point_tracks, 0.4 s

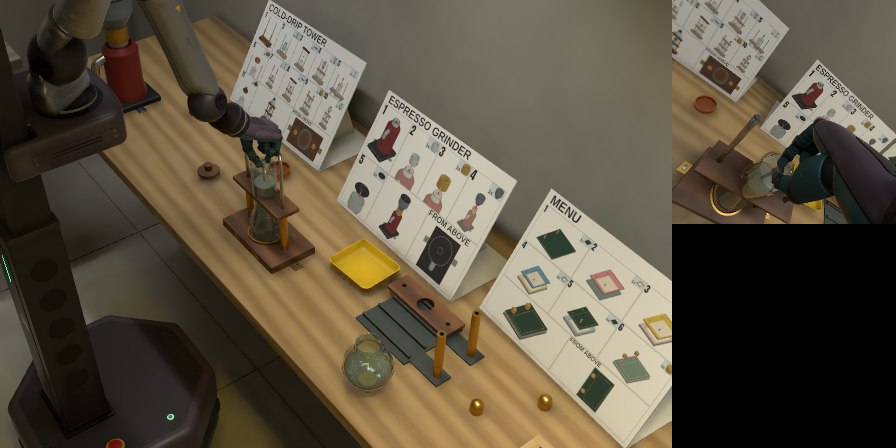R -159 -137 1912, 4 74 67, 80 -42 42, 0, tips 15 38 124, 16 59 125, 7 45 63, -10 43 56, -22 42 51. Base. Camera 1377, 0 -76 -65
0: (255.9, 113.3, 1.832)
1: (257.4, 161.1, 1.908)
2: (265.2, 157.5, 1.917)
3: (0.015, 0.038, 0.124)
4: (0.016, 0.059, 0.125)
5: (0.007, 0.045, 0.063)
6: (-0.010, 0.043, 0.056)
7: (-0.022, 0.042, 0.051)
base: (0.000, 0.000, 0.000)

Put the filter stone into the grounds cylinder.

0: (256.3, 119.4, 1.841)
1: (257.8, 166.8, 1.917)
2: (265.6, 163.2, 1.926)
3: (0.016, 0.051, 0.119)
4: (0.018, 0.046, 0.120)
6: (-0.010, 0.044, 0.056)
7: (-0.021, 0.041, 0.051)
